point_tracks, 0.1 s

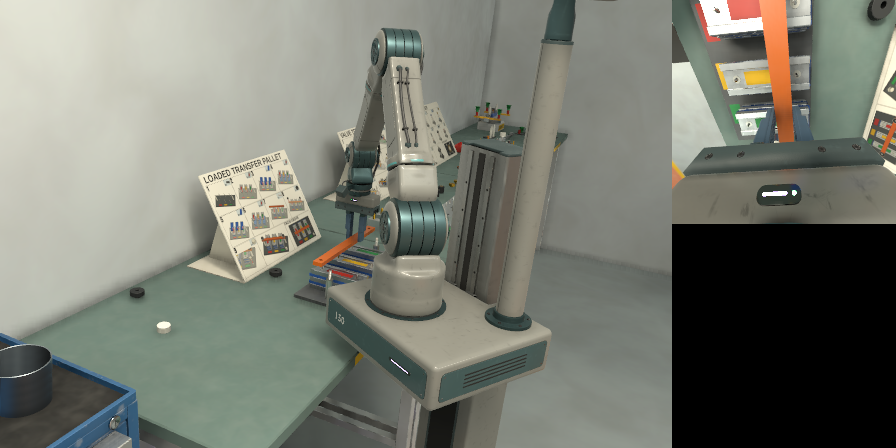R 52 32 1661, -6 94 33, -89 -21 41, 23. Base. Camera 691, 7 -94 -33
0: (357.4, 192.2, 1.622)
1: (361.2, 236.4, 1.652)
2: (346.8, 233.0, 1.670)
base: (0.000, 0.000, 0.000)

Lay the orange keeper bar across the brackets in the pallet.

0: (365.9, 195.1, 1.619)
1: (365.8, 238.4, 1.654)
2: (359.0, 236.8, 1.662)
